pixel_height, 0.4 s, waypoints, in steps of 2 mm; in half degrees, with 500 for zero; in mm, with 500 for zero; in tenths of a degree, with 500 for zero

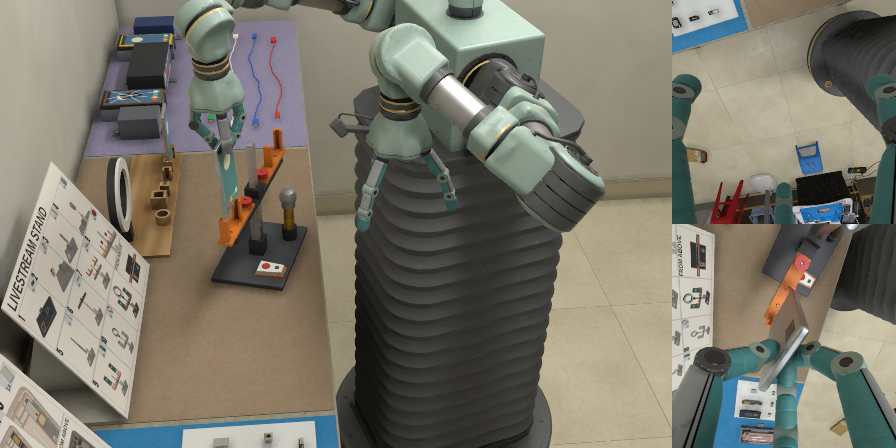R -204 802 1350, 3 99 10, 97 -1 -24, 3, tips 0 -12 145, 5 6 143, -5 6 143. L 85 770 1135, 0 100 0, -34 0 94, 142, tips 0 82 147, 71 -41 147, -71 -41 147. Base. Camera 1959, -1 59 81, 100 1 0

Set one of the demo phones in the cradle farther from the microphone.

R222148574501500500526t500529480i472481473m527482474 L396197594 B500500500
